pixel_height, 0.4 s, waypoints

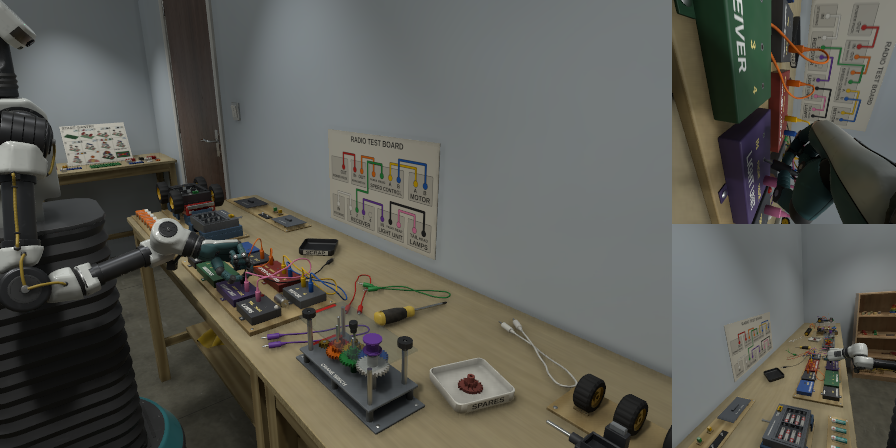R -239 476 1035, 65 60 -46, 62 -7 78, 0, tips 17 36 105, 19 56 108, 6 45 62, -10 43 56, -22 42 51. Base. Camera 533, -1 31 95, 100 3 0

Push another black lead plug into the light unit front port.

R243278058499500499501t504523484i505479483m500500500r500500500l500500500 B500500500
